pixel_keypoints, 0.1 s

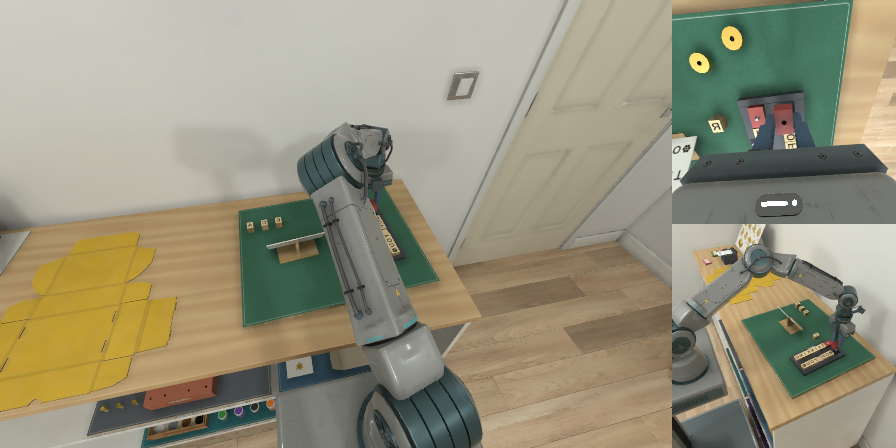R 117 -74 950, 4 70 71, 97 -21 15, 25. Base. Camera 719, 0 -69 -72

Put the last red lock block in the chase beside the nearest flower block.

R538422502532468502542465501 B500500500
